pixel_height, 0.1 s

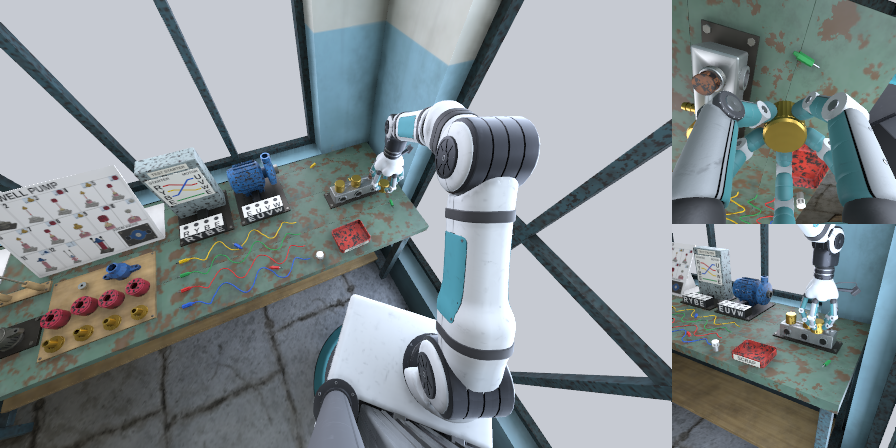R 187 676 600, 0 100 1, -27 0 -96, 36, tips 0 -25 146, 25 -8 145, 16 22 145, -15 22 146, -24 -7 145. Base. Head 18 58. Camera 811, 0 85 52, 100 0 0

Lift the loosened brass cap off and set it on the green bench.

R383190109499507500485t500523487i468510479m480473478r521472477l531511478 B500500500 E500499
